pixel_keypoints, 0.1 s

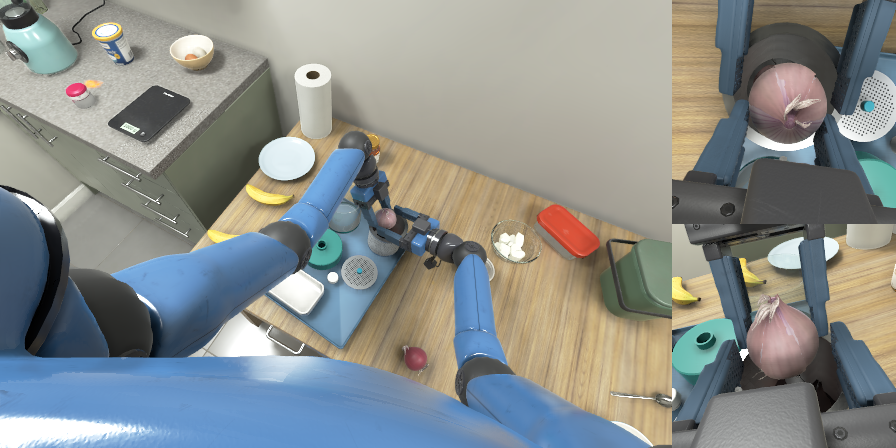R 148 -9 897, -75 -39 53, 62 -68 39, 74. L 120 -26 909, 34 68 65, -62 68 -39, 55. Base. Camera 917, 0 -49 -87

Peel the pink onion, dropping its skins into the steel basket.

R592522499543511498562477498 L531435498535496503549472499 B500500500
